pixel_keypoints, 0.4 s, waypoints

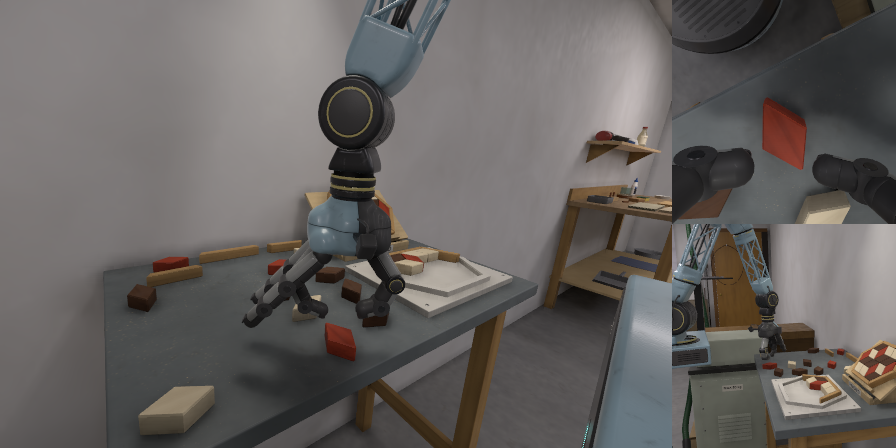R 8 133 454, -7 96 25, -99 -4 -13, 40, tips 0 -33 158, 30 124 157, 0 30 160, -30 122 159. Base. Camera 295, 7 -97 -24

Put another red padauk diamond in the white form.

R508553516523664514480665512t500500500i500500500m500500500r500503497 B500500500
